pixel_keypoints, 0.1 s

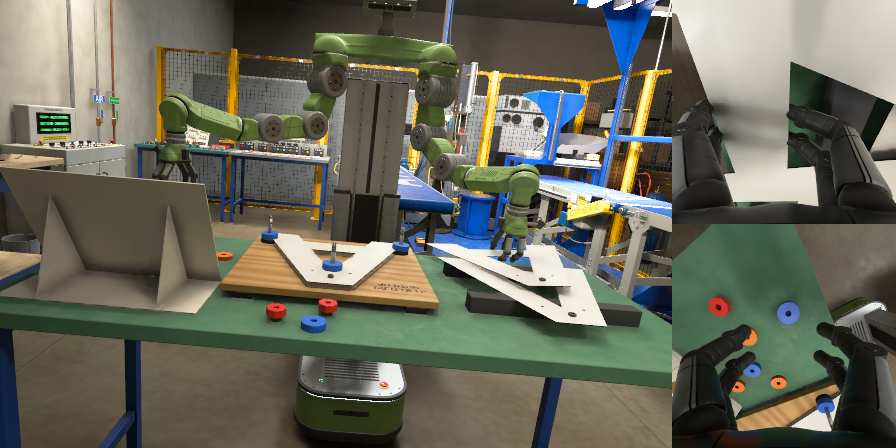R -502 -102 1389, -9 97 21, 50 -14 85, 73, tips 18 -44 147, 18 45 147, -18 44 146, -18 -44 146. L 526 111 1374, -8 94 33, -2 33 -94, 68, tips 18 1 138, 18 -83 142, -18 -82 143, -18 0 140. Base. Camera 402, 8 -97 -21

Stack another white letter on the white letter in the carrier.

R340392501327452500351448500i500500500m500500500r500500500 L677483497673546500665532491t500485489i500518507m500516507r500492495 B500500500
